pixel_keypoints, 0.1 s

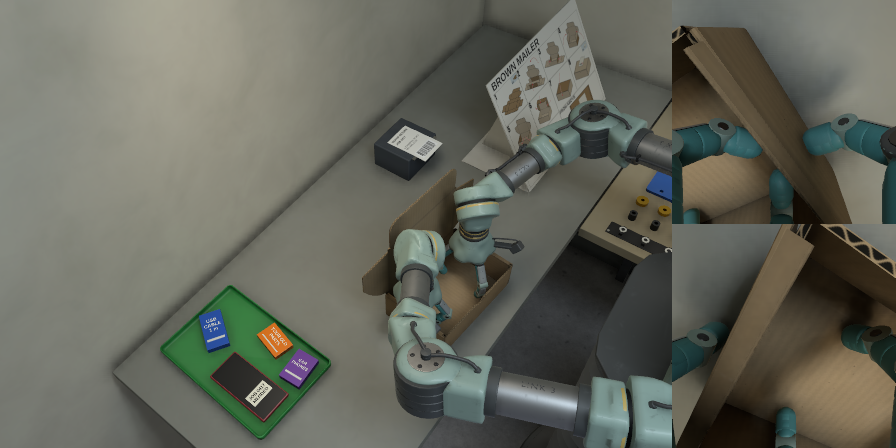R 294 106 1422, 10 61 79, -69 61 -38, 92, tips 0 -53 147, 45 30 147, -47 29 148. L 167 200 1341, 7 63 77, -70 58 -41, 30, tips 0 23 131, 19 -14 130, -19 -13 130. Base. Camera 1208, -8 -63 -77

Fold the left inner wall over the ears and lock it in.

R638496473652520474622568479t500499500i499499500m501497501 L577600503572654506581640500t500493498i491508496m509507496 B500500500
